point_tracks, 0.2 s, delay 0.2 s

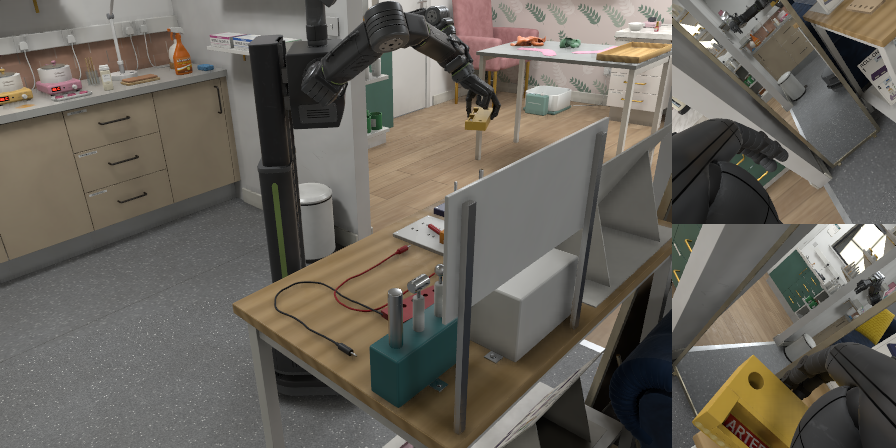R 413 -311 1625, 6 90 43, 93 11 -35, 50, tips 13 7 105, 20 70 105, 5 70 105, -9 36 47, -18 35 43. L 427 -548 2023, 6 90 43, -70 -27 67, 77, tips 13 5 105, 20 -84 106, 5 -84 106, -8 -34 55, -18 -33 50. Base. Camera 1495, -6 -90 -43
0: (482.4, 70.7, 1.573)
1: (467.8, 113.0, 1.637)
2: (492.8, 114.0, 1.612)
3: (0.013, 0.007, 0.105)
4: (0.020, 0.070, 0.105)
5: (0.005, 0.070, 0.105)
6: (-0.009, 0.036, 0.047)
7: (-0.018, 0.035, 0.043)
10: (456.6, 33.0, 1.972)
11: (444.5, 67.1, 2.056)
12: (467.3, 69.5, 1.991)
13: (0.013, 0.005, 0.105)
14: (0.020, -0.084, 0.106)
15: (0.005, -0.084, 0.106)
16: (-0.008, -0.034, 0.055)
17: (-0.018, -0.033, 0.050)
base: (0.000, 0.000, 0.000)

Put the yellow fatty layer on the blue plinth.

0: (479.5, 81.6, 1.494)
1: (467.6, 125.5, 1.557)
2: (487.3, 127.5, 1.529)
3: (0.015, 0.042, 0.097)
4: (0.019, 0.051, 0.102)
5: (0.004, 0.053, 0.101)
6: (-0.009, 0.036, 0.046)
10: (456.4, 32.9, 1.971)
11: (444.3, 67.1, 2.055)
12: (467.1, 69.5, 1.991)
13: (0.013, 0.006, 0.105)
17: (-0.018, -0.033, 0.049)
